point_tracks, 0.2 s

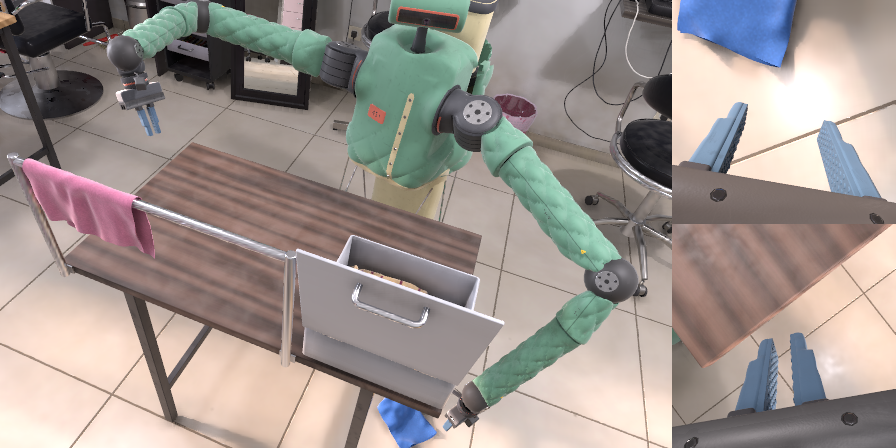R -512 -262 1362, 19 89 42, -72 42 -56, 13. L 382 637 1572, -14 65 75, 83 -33 45, 60. Camera 1653, 10 -72 -69
0: (136.5, 86.1, 1.312)
1: (157.5, 127.5, 1.371)
2: (146.6, 131.1, 1.352)
10: (466.0, 406.6, 1.483)
11: (462.2, 414.1, 1.590)
12: (444.4, 426.8, 1.554)

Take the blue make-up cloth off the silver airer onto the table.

10: (462.3, 407.8, 1.497)
11: (458.4, 415.1, 1.605)
12: (440.4, 427.2, 1.569)
